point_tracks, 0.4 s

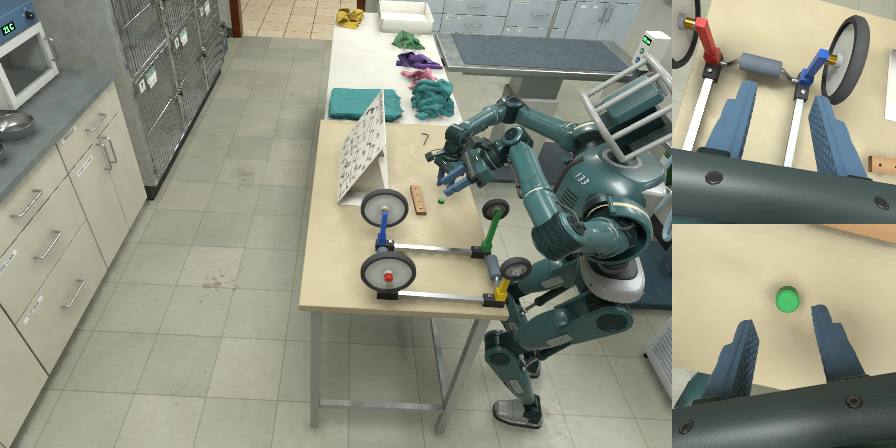R 390 -135 1677, -5 77 64, -45 -59 67, 41. L 304 -103 1269, -74 50 46, 2 -66 75, 41. Base. Camera 1882, 4 -75 -66
0: (450.2, 156.8, 1.600)
1: (448.5, 190.0, 1.657)
2: (438.2, 180.9, 1.698)
10: (485.4, 160.3, 1.214)
11: (444.8, 178.5, 1.292)
12: (448.2, 191.8, 1.246)
base: (0.000, 0.000, 0.000)

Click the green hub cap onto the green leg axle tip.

0: (450.8, 157.1, 1.601)
1: (449.2, 189.9, 1.660)
2: (438.8, 180.6, 1.700)
10: (483.1, 171.1, 1.248)
11: (443.7, 188.3, 1.327)
12: (447.1, 201.6, 1.281)
